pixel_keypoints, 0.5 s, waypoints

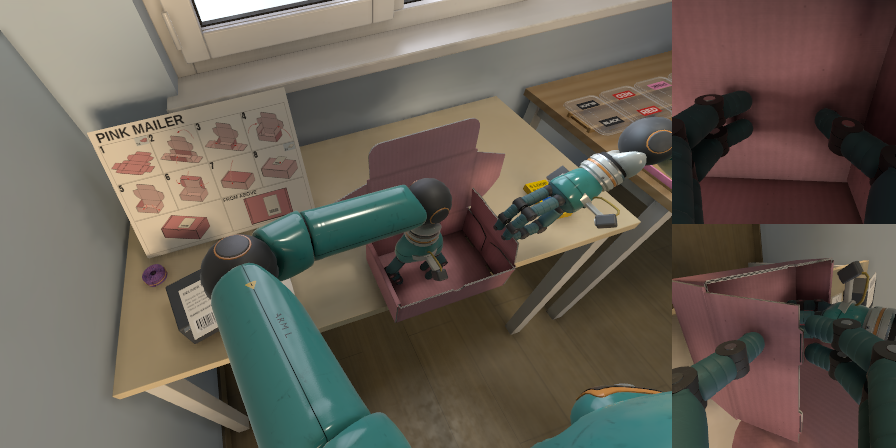R 314 14 608, -70 60 39, -65 -30 -70, 29, tips 0 -23 145, 12 23 146, -12 23 147. L 163 106 714, 8 61 79, -95 29 -12, 45, tips 0 32 145, 12 -31 146, -12 -31 147. Base. Camera 657, -8 -62 -78

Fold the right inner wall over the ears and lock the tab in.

R781418545720487545713478556t500500500i500500501m500500500 L581531514559586511591569512t500498501i500491502m500498501 B500500500
